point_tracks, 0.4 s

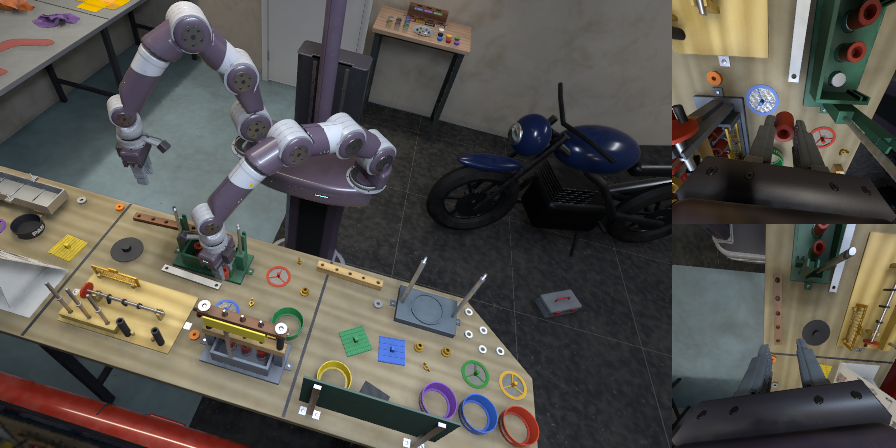R -565 -145 1160, -12 62 77, 2 78 -63, 36. L -324 135 1124, -5 65 76, 37 -69 62, 27. Base. Camera 1132, 13 -63 -77
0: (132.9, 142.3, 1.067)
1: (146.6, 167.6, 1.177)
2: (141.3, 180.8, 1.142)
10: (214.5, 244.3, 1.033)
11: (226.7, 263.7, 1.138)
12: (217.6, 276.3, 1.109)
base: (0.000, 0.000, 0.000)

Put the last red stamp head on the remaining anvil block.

0: (133.0, 142.2, 1.067)
1: (146.8, 167.5, 1.177)
2: (141.4, 180.6, 1.142)
10: (211.3, 224.6, 1.109)
11: (221.6, 248.8, 1.203)
12: (217.4, 253.3, 1.191)
